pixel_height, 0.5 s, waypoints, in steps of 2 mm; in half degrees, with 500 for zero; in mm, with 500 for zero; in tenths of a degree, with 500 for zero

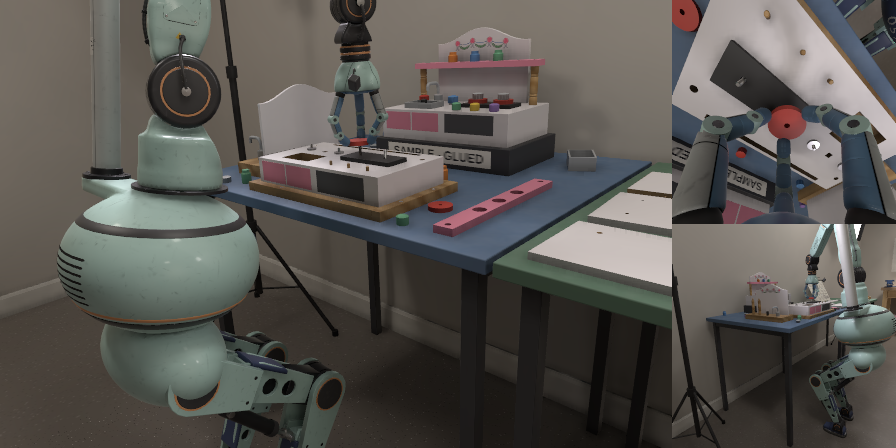R 37 179 1058, 0 100 1, -82 0 58, 40, tips 0 -25 146, 27 16 146, -25 14 146. Base. Camera 1060, -2 32 95, 100 7 0

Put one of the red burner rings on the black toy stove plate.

R361137439502500499485t500508497i489495496m511494496
